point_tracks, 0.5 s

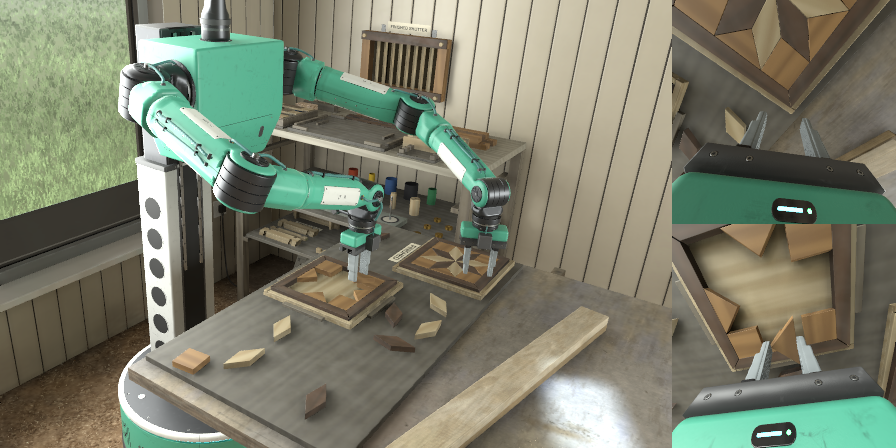R 56 122 1523, -5 92 39, 61 -28 75, 37. L 360 116 1555, -6 92 39, 99 10 -10, 50. Base. Camera 1511, 5 -92 -39
0: (360.7, 227.7, 1.477)
1: (350.7, 275.8, 1.502)
2: (363.9, 268.1, 1.545)
10: (483.9, 225.2, 1.508)
11: (490.7, 270.0, 1.551)
12: (462.9, 267.0, 1.558)
base: (0.000, 0.000, 0.000)

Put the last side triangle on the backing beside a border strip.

0: (354.4, 217.4, 1.561)
1: (345.9, 263.0, 1.587)
2: (356.5, 256.2, 1.628)
10: (484.0, 225.1, 1.508)
11: (490.8, 269.9, 1.551)
12: (463.0, 266.8, 1.559)
